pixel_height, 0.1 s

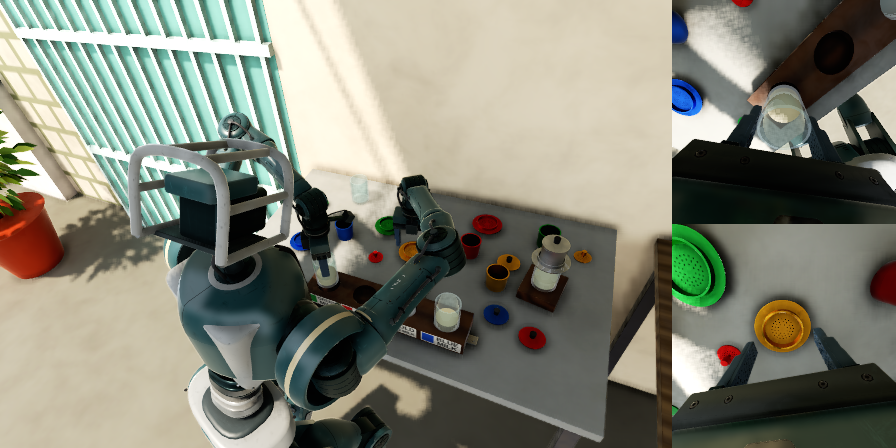R 117 910 881, 0 100 0, 96 0 -28, 80. L -137 832 761, 0 100 0, 11 0 -99, 61. Base. Camera 964, -9 67 74, 99 13 0

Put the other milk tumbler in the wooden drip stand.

R412242049501500500500 L323261133500500500492 B500500500
